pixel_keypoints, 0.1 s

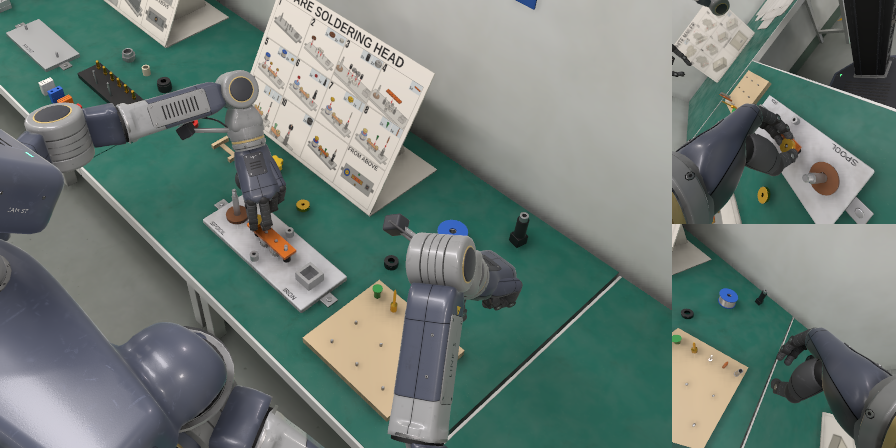R 198 118 1109, 0 67 74, 74 -50 45, 30, tips 15 24 124, 24 69 125, 6 69 125, -10 40 66, -22 39 59. L -147 -11 1408, 0 67 74, -35 -69 63, 15, tips 20 -32 124, 25 -61 125, 5 -61 124, -10 -43 56, -22 -42 51. Base. Camera 1097, 0 -67 -74

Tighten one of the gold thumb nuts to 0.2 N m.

R646540500622635499647605500t499500500i500501500m500501500r500500500l500500500 L414421499418484496421496502t490471487i497515494m501513494r500501500l500500500 B500500500
